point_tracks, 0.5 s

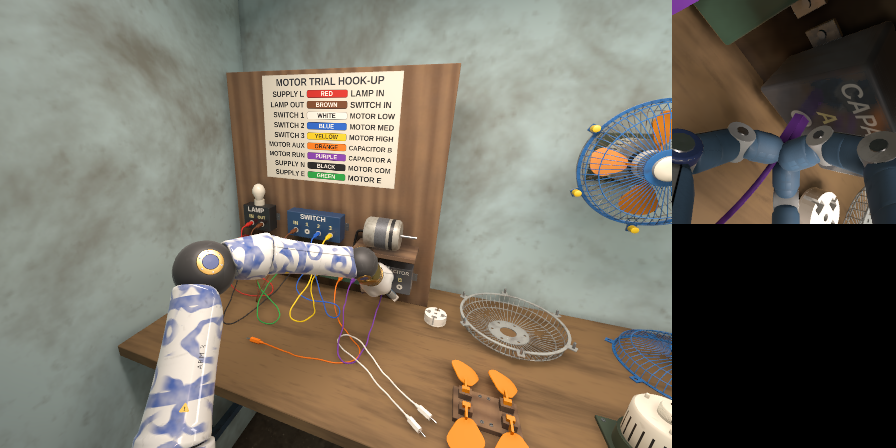R 142 189 884, 34 40 85, 92 -33 -21, 0, tips 0 -9 133, 4 3 129, -8 6 134. Base. Camera 547, 2 -94 -33
0: (373.9, 277.0, 0.782)
1: (379.9, 287.9, 0.887)
2: (386.4, 286.0, 0.882)
3: (0.000, -0.009, 0.133)
4: (0.004, 0.003, 0.129)
5: (-0.008, 0.006, 0.134)
base: (0.000, 0.000, 0.000)

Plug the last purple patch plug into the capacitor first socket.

0: (374.5, 275.1, 0.793)
1: (377.2, 286.9, 0.900)
2: (390.0, 283.1, 0.891)
3: (0.000, 0.013, 0.113)
4: (-0.018, -0.010, 0.105)
5: (0.019, -0.011, 0.102)
